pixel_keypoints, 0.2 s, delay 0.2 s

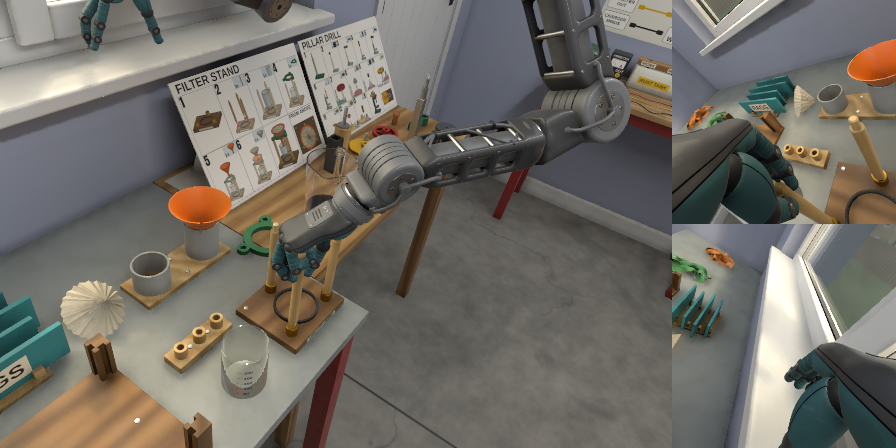R -391 -343 900, -14 77 62, -80 28 -53, 96, tips 15 -12 123, 21 106 124, 4 106 125, -13 107 122. L -57 73 760, -14 78 61, 96 -6 29, 7, tips 15 -35 124, 24 -56 125, 6 -59 125, -10 -43 55. Base. Camera 1489, 14 -77 -62

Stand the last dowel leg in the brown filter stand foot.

R282130500 L470486509468573507456575510t501491497i499504498m500505498r500500500 B500500500
